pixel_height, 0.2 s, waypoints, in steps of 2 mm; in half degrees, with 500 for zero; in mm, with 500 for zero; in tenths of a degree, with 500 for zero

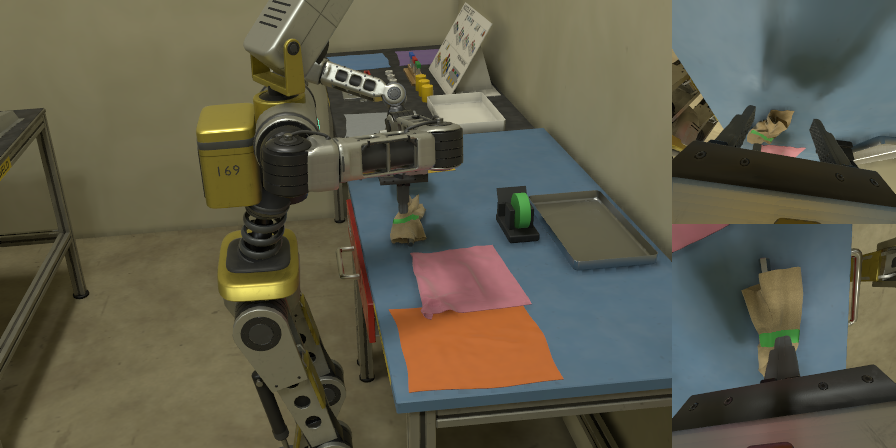R 113 779 1653, -1 100 5, -100 0 -7, 0. L 137 772 1831, 10 85 -52, 100 -7 7, 77. Base. Camera 1713, -3 44 90, 100 6 0

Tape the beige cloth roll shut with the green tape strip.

R401210460499500500500 L406174471
